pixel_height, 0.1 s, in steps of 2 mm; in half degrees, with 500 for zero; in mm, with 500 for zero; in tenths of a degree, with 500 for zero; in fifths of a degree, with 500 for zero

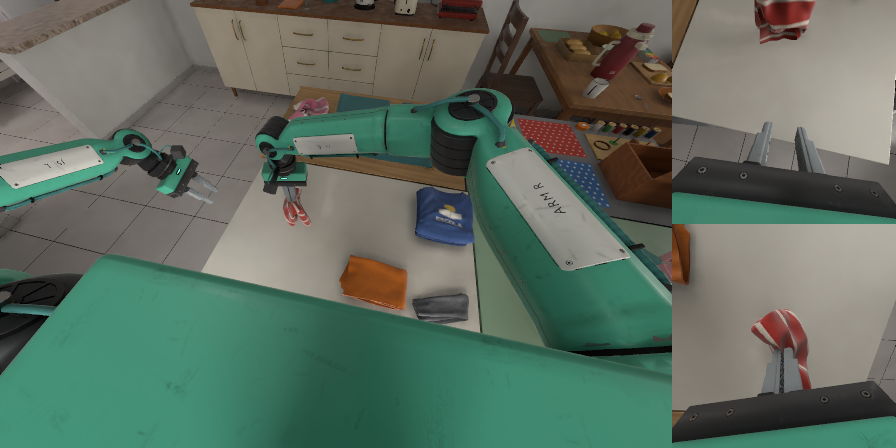R -133 532 426, -1 100 0, -100 -1 0, 2. L -379 533 435, 51 86 3, -17 13 -98, 30. Base. Head 12 58. Camera 1502, 0 85 53, 100 0 0

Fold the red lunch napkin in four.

R288197489500504500498 L210193485500500500500 B500500500
